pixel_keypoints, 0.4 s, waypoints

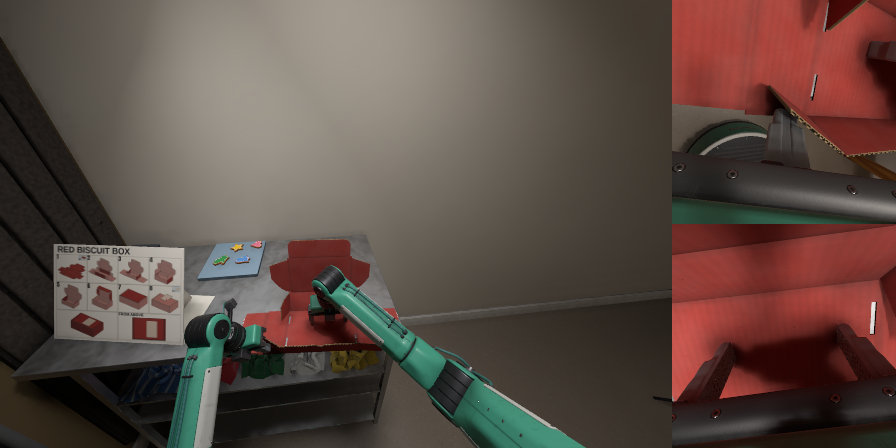R -24 322 755, -2 77 64, 99 -6 9, 100. L -205 361 653, 39 58 71, 91 -37 -20, 0. Base. Camera 1545, 0 -85 -52

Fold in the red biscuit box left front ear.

R492615508473647506511641508 L419646572451665543443669547 B500500500
